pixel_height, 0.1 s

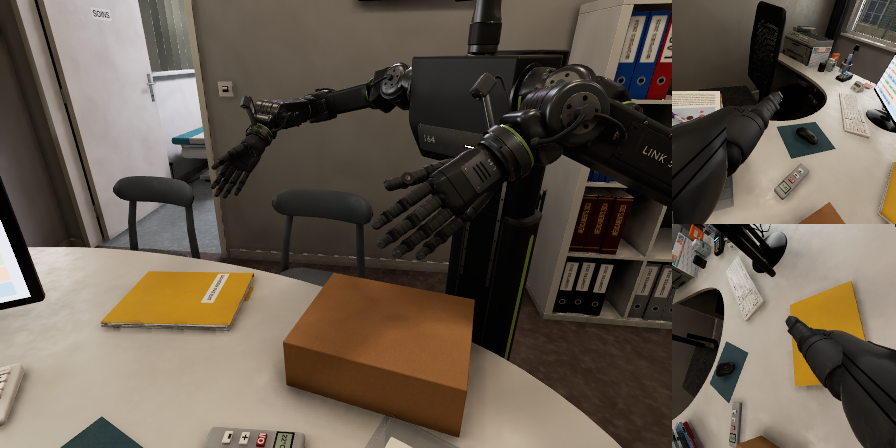R -216 237 828, 19 26 -95, -77 64 2, 24, tips 47 87 63, 23 118 84, 3 128 86, -15 122 82, -34 104 71. L 80 175 439, -61 65 46, 54 -7 84, 23, tips 47 -87 63, 22 -118 85, 3 -129 85, -15 -122 82, -33 -101 75. Camera 545, 0 40 91, 100 1 0

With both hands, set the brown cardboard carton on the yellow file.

R266206257497467502501t500500500i500502498m500500500r500500500l500501499 L402209369500500500501t501500500i501498497m500500500r500500500l500498497
